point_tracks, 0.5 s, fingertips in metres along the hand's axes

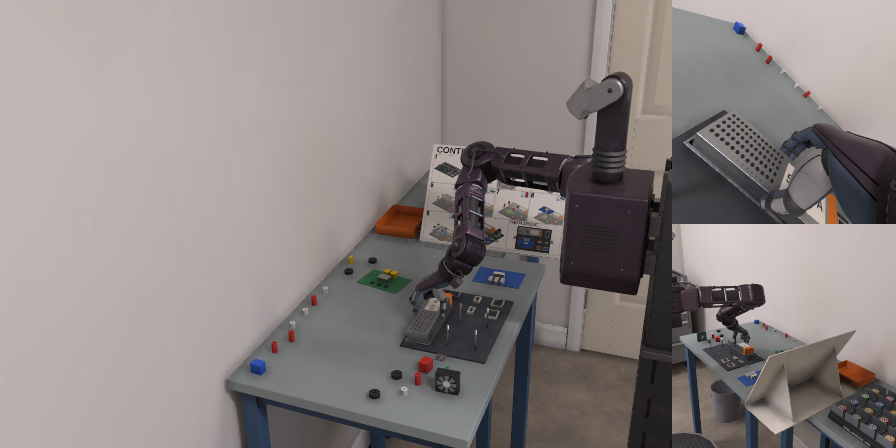R 230 216 1817, 9 91 41, -90 -10 42, 45, tips 13 9 105, 20 67 105, 5 67 105, -9 35 47, -18 35 43. Base. Camera 992, -5 -91 -41
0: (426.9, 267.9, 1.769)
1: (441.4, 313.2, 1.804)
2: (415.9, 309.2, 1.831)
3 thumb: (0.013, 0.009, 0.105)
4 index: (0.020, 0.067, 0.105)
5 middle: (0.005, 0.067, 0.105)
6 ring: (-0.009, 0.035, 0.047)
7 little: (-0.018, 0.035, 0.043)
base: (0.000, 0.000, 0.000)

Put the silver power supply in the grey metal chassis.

0: (427.1, 269.0, 1.768)
1: (437.6, 314.0, 1.807)
2: (417.9, 310.6, 1.828)
3 thumb: (0.017, 0.053, 0.089)
4 index: (0.018, 0.043, 0.099)
5 middle: (0.004, 0.044, 0.097)
6 ring: (-0.008, 0.035, 0.047)
